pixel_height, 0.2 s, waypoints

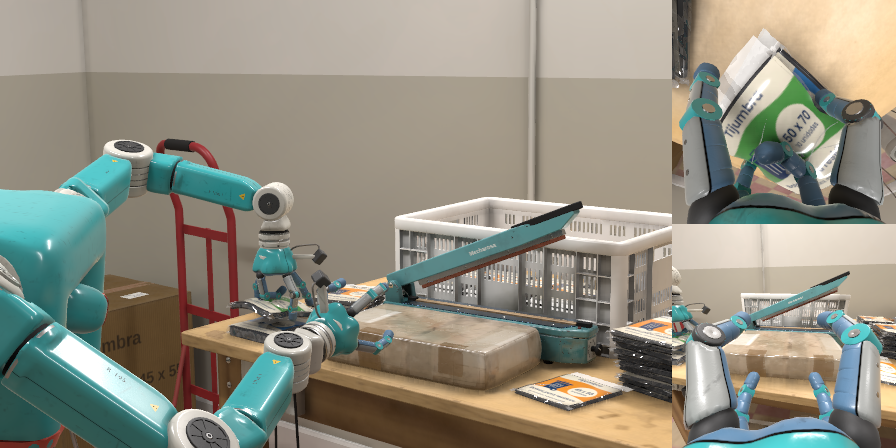R 34 424 1694, 53 -13 84, 65 69 -30, 94, tips 0 -53 123, 53 0 123, 0 54 123, -53 0 123. L -127 527 2108, -1 100 -1, 65 0 -76, 85, tips 0 51 123, 84 0 118, 0 -47 124, 17 0 78. Camera 569, 0 17 99, 100 2 0

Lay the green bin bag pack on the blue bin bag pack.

R362308145500500500499t500500500i500500500m500500500r500500500 L275313037500500500516t500510500i500500500m500485499r500500502
